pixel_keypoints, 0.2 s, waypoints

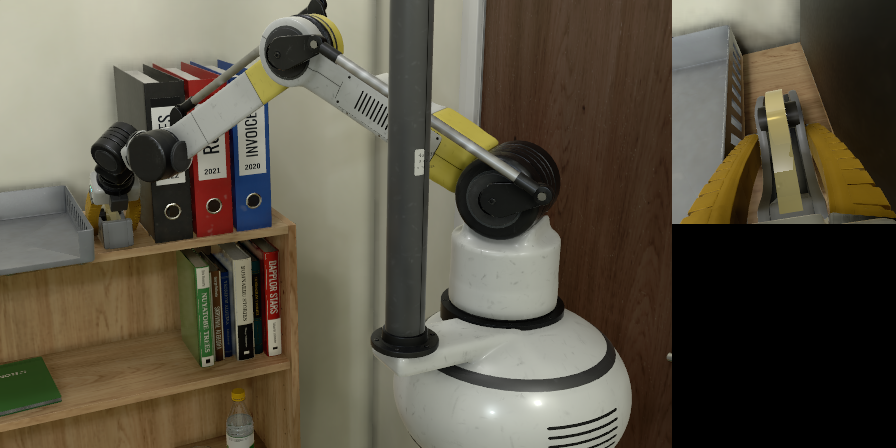R -455 7 1730, -25 55 80, 92 -13 38, 56. Camera 880, -1 -95 -31

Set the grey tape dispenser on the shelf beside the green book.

R281449497262503498294497496
